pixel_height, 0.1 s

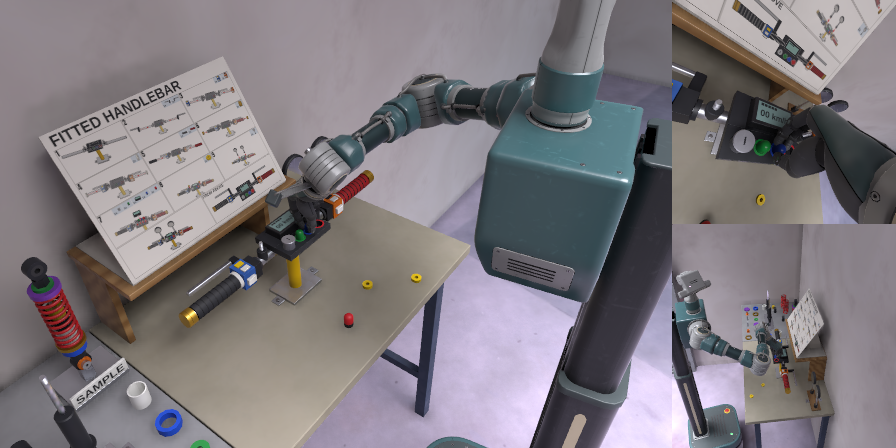R -84 732 921, 11 99 4, -52 3 85, 7, tips 15 35 124, 24 57 125, 7 58 125, -10 43 56, -22 42 51. Base. Camera 924, -2 62 78, 100 3 0

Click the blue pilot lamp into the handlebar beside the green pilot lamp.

R309229181498499498493t504529487i497488496m499485494r500500500l500500500 B500500500
